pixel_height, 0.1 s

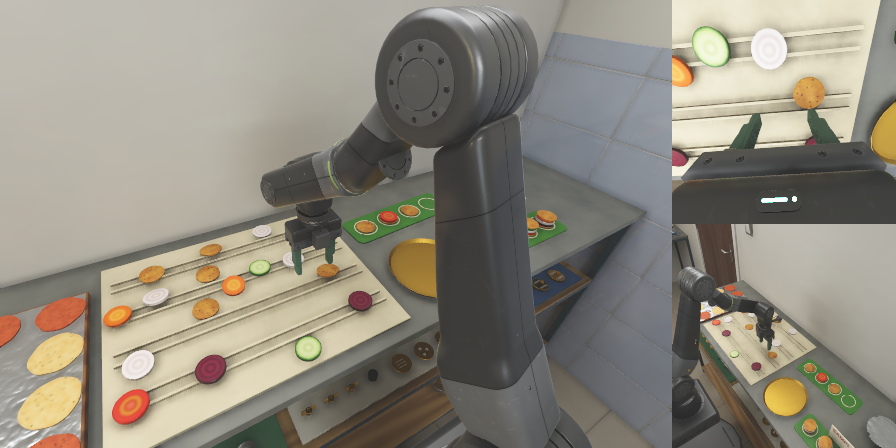R -32 524 551, 0 100 0, 87 0 49, 66. Base. Camera 601, 2 60 80, 100 -3 0

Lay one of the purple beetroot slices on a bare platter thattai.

R297275077499500501500 B500500500
